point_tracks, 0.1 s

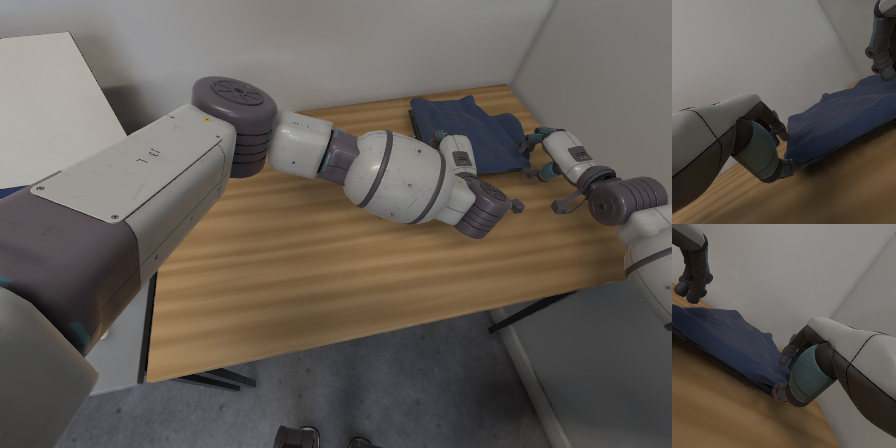R 490 -165 780, -6 -5 100, -12 -99 -6, 37, tips 21 30 153, 30 87 154, 6 87 154. L 263 -156 772, -6 -6 100, 5 100 6, 37, tips 21 -29 154, 30 -87 155, 6 -87 154. Base. Head 10 58. Camera 646, 0 -52 -85
0: (564.2, 149.7, 0.660)
1: (527.2, 169.7, 0.781)
2: (525.3, 147.5, 0.778)
3: (0.021, 0.030, 0.153)
4: (0.030, 0.087, 0.154)
5: (0.006, 0.087, 0.154)
10: (461.0, 153.5, 0.652)
11: (438.9, 172.7, 0.774)
12: (438.2, 149.9, 0.770)
13: (0.021, -0.029, 0.154)
14: (0.030, -0.087, 0.155)
15: (0.006, -0.087, 0.154)
base: (0.000, 0.000, 0.000)
head: (0.175, 1.020)

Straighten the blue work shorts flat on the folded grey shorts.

0: (569.6, 143.3, 0.644)
1: (531.9, 168.0, 0.763)
2: (528.8, 145.4, 0.764)
10: (463.8, 147.4, 0.636)
11: (441.4, 170.9, 0.756)
12: (440.2, 147.9, 0.756)
15: (0.006, -0.086, 0.155)
head: (0.174, 1.020)
